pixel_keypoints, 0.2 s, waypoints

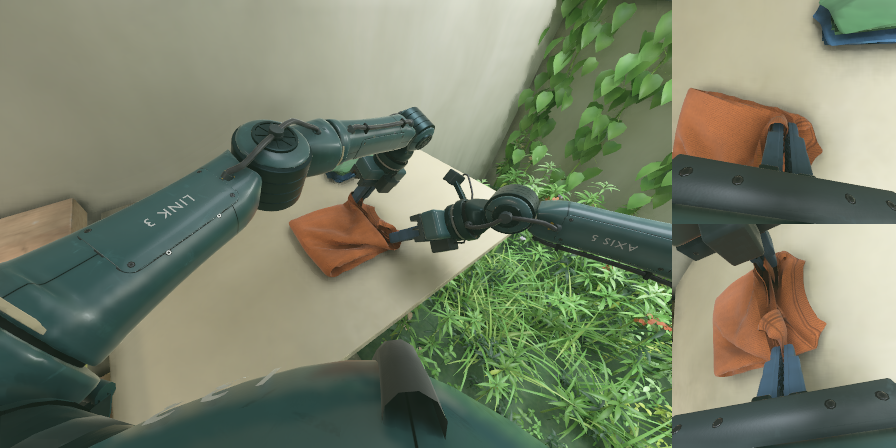R 127 28 531, -63 24 74, 76 1 64, 3. L 51 -60 623, -44 56 70, 81 -8 58, 5. Base. Head 12 45. Camera 433, 0 -71 -71

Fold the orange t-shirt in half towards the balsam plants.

R617496508556517497566517514 L548409498525461507514462495 B500500500
